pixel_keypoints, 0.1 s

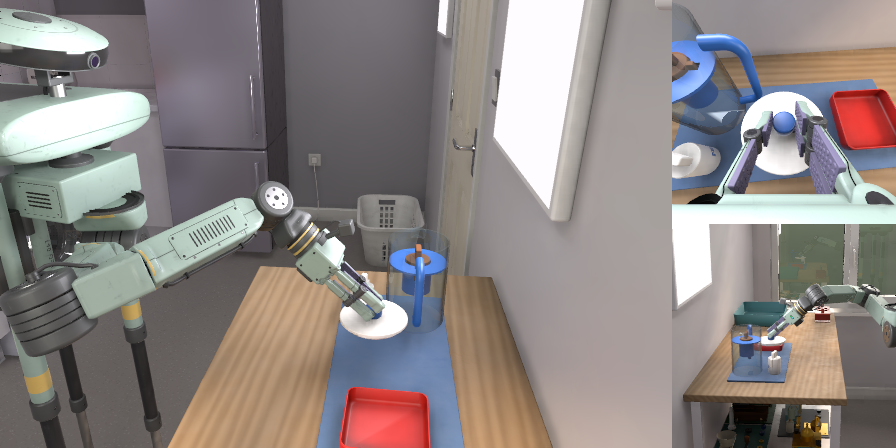R 61 136 930, 72 68 13, -20 38 -90, 28. Base. Camera 615, 0 -92 -39

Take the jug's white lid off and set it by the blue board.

R485581525534643506532652534 B500500500
